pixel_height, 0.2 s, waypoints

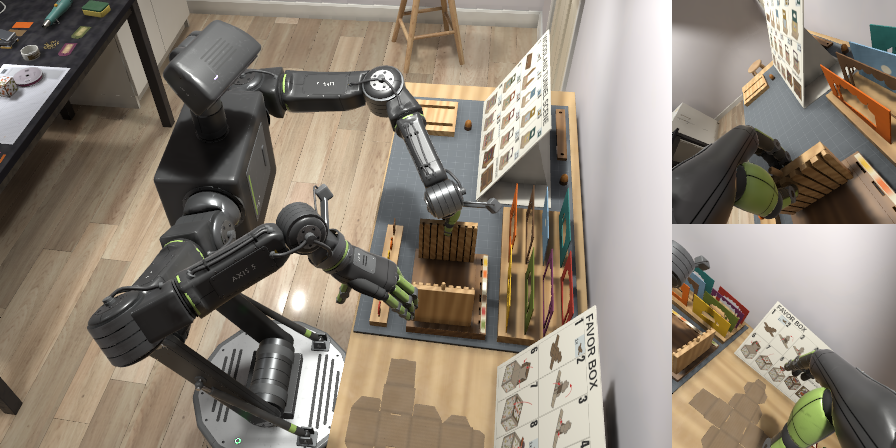R 1 949 684, 0 100 0, 99 0 -11, 96, tips 15 -12 123, 21 106 124, 4 106 125, -13 107 122, -28 104 102. L 177 1184 1053, -1 100 0, -18 0 -98, 13, tips 15 -32 124, 24 -60 126, 6 -61 126, -10 -43 56, -22 -42 51. Base. Camera 1332, -5 74 67, 100 7 0

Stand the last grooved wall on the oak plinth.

R375299383 L448228142500501499499t500501500i500499500m500499500r500500500l500500500 B500499500
